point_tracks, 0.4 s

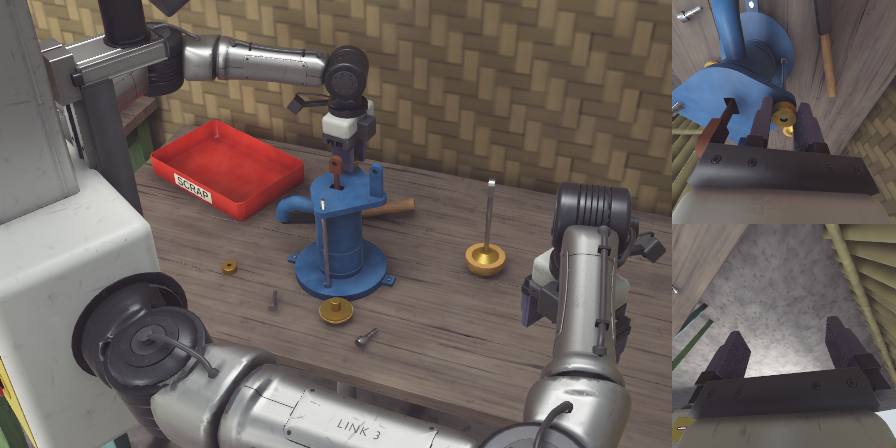R 272 131 993, 4 79 62, 60 47 -64, 94. L 25 -120 1551, 4 79 61, 53 -54 66, 29. Base. Camera 1083, -4 -79 -62
0: (582.6, 256.6, 0.919)
1: (531.6, 308.9, 1.029)
2: (608.0, 363.2, 0.956)
10: (346.8, 99.3, 1.478)
11: (355.6, 150.5, 1.567)
12: (341.8, 163.6, 1.535)
base: (0.000, 0.000, 0.000)

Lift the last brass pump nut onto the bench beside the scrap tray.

10: (346.8, 98.8, 1.477)
11: (352.3, 151.0, 1.565)
12: (344.9, 162.3, 1.537)
